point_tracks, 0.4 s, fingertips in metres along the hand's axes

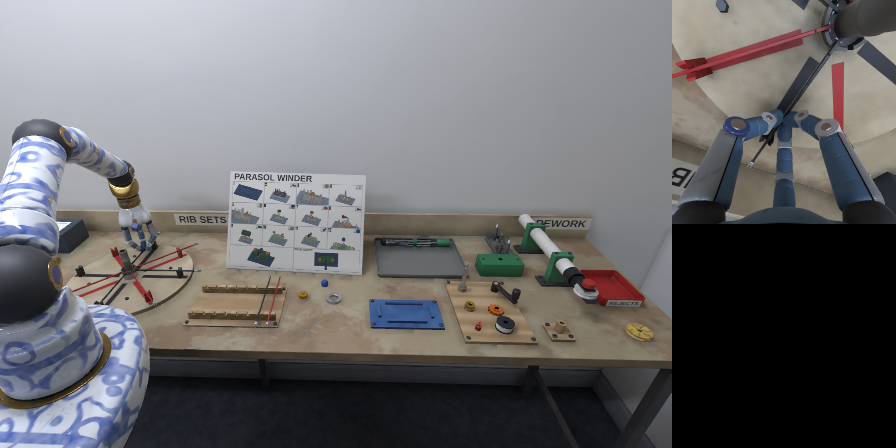R -609 72 1183, 3 87 49, -100 1 4, 0, tips 0 -9 147, 5 5 146, -6 5 145. Base. Camera 681, -1 -87 -49
0: (132.4, 212.3, 1.124)
1: (146.7, 245.7, 1.182)
2: (140.5, 245.7, 1.183)
3 thumb: (0.000, -0.009, 0.147)
4 index: (0.005, 0.005, 0.146)
5 middle: (-0.006, 0.005, 0.145)
base: (0.000, 0.000, 0.000)

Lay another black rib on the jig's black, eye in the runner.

0: (132.9, 214.6, 1.128)
1: (148.4, 247.7, 1.186)
2: (140.2, 247.8, 1.187)
3 thumb: (0.000, 0.007, 0.137)
4 index: (-0.013, -0.008, 0.133)
5 middle: (0.011, -0.007, 0.133)
